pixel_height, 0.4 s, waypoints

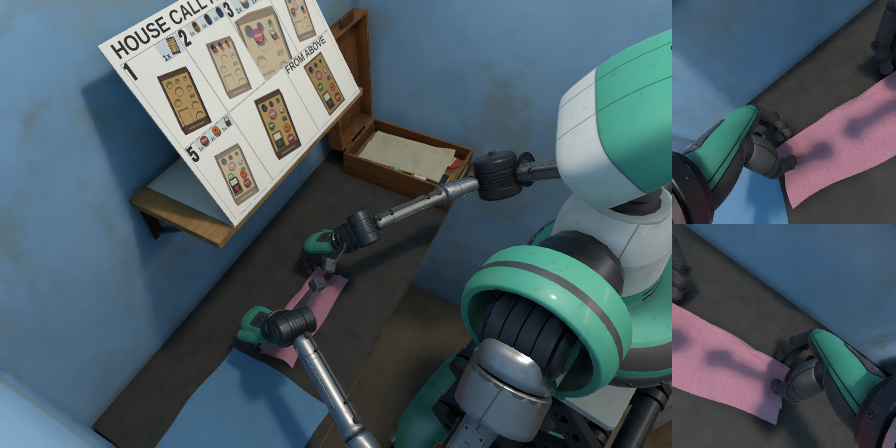R -64 884 614, -3 100 -6, -85 1 53, 30, tips 15 24 124, 24 69 125, 6 69 125, -10 40 65, -22 39 59. L -166 882 445, 3 100 5, 84 0 -54, 31, tips 15 -24 124, 24 -69 125, 6 -70 125, -10 -41 63, -21 -39 59. Base. Camera 912, -2 76 65, 100 3 0

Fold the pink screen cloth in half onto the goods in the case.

R318269033500500500501t500500500i500500500m500500499r500500500l500500500 L268334035500500500501t500501500i500500500m500499501r500501503l500500500 B500500500
